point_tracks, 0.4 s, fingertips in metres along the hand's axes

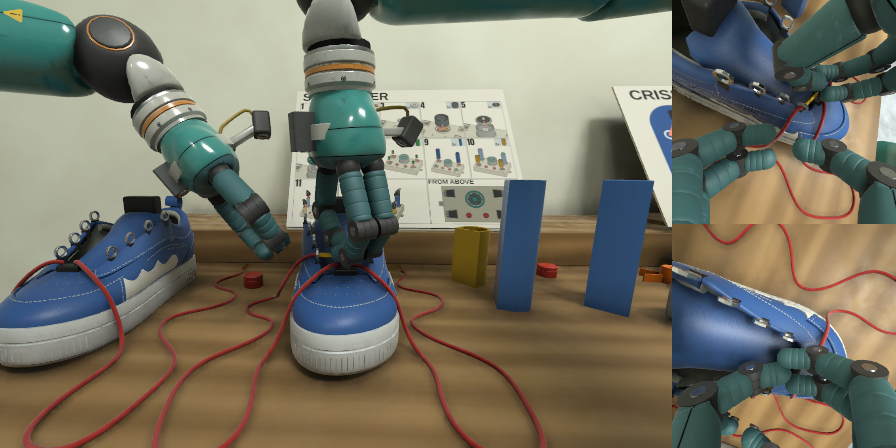R 10 33 284, 4 97 24, 45 20 -87, 0, tips 0 -3 129, 12 3 131, -12 8 130. L -56 28 297, 63 77 9, 28 -12 -95, 12, tips 0 15 129, 12 -14 131, -12 -14 131. Base. Head 0 10. Camera 159, 0 -98 -17
0: (340.6, 127.1, 0.255)
1: (340.5, 253.7, 0.293)
2: (350.5, 259.8, 0.276)
3 thumb: (0.000, -0.003, 0.129)
4 index: (0.012, 0.003, 0.131)
5 middle: (-0.012, 0.008, 0.130)
10: (200.4, 156.9, 0.286)
11: (281.3, 250.3, 0.281)
12: (278.2, 251.1, 0.312)
13 thumb: (0.000, 0.015, 0.129)
14 index: (0.012, -0.014, 0.131)
15 middle: (-0.012, -0.014, 0.131)
base: (0.000, 0.000, 0.000)
head: (0.000, 0.175)

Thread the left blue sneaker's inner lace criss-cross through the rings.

0: (344.3, 122.4, 0.249)
1: (343.8, 252.2, 0.287)
2: (354.2, 258.3, 0.270)
3 thumb: (0.000, -0.001, 0.128)
4 index: (0.012, -0.001, 0.129)
5 middle: (-0.012, 0.007, 0.130)
13 thumb: (0.000, 0.016, 0.129)
14 index: (0.012, -0.015, 0.131)
15 middle: (-0.012, -0.014, 0.130)
head: (0.002, 0.175)
